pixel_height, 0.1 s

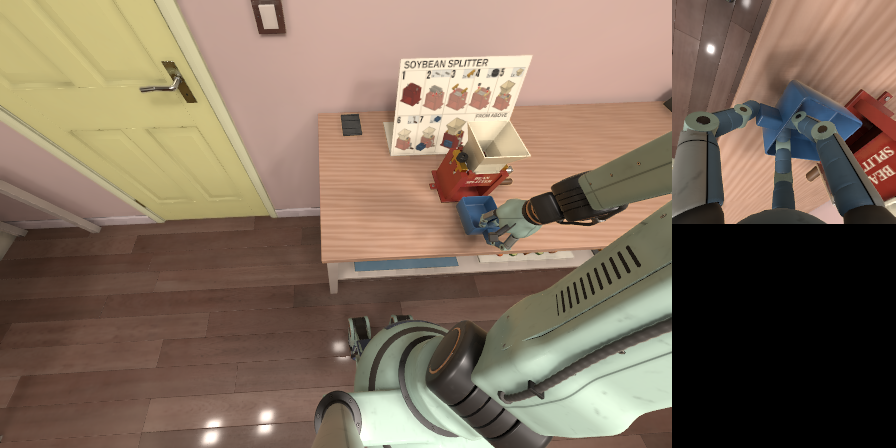R 430 567 280, -1 97 24, -5 -24 97, 17, tips 0 -39 146, 5 2 147, -5 2 146. Base. Camera 620, 0 89 46, 100 0 0

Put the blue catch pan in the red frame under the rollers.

R484218053501499501514t500524492i471484474m528485475 B500500500
